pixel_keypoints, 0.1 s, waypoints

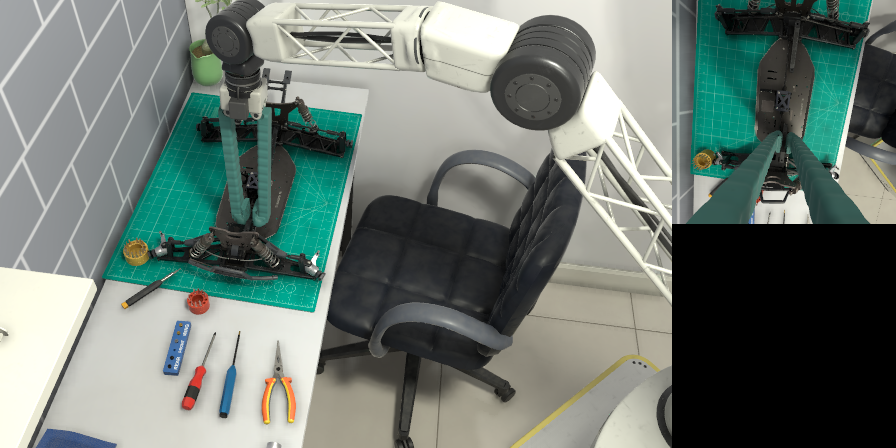R -177 -25 1509, -3 74 67, 99 12 -9, 9. Camera 1958, 1 -65 -76

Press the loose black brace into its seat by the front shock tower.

R412417504410484504420486504
